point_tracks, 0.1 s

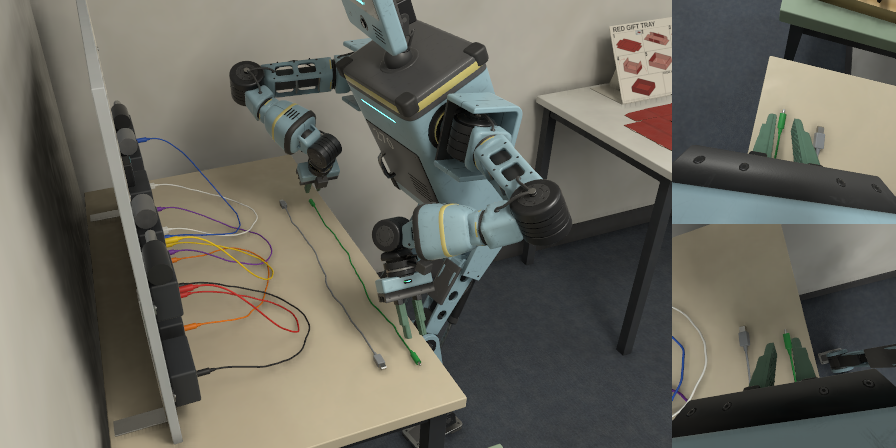R -68 -106 1938, -18 42 89, 94 -19 28, 22. L 165 225 1397, 21 98 -2, -94 20 -27, 22. Base. Camera 1007, -3 -85 -53
0: (318.2, 166.2, 1.831)
1: (304.8, 187.8, 1.932)
2: (318.6, 185.2, 1.944)
10: (401.4, 274.2, 1.399)
11: (404.4, 332.6, 1.391)
12: (422.8, 327.7, 1.402)
base: (0.000, 0.000, 0.000)

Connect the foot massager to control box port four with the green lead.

0: (318.3, 167.6, 1.836)
1: (304.9, 189.1, 1.937)
2: (318.7, 186.5, 1.949)
10: (401.4, 276.9, 1.401)
11: (404.4, 335.2, 1.393)
12: (422.8, 330.3, 1.404)
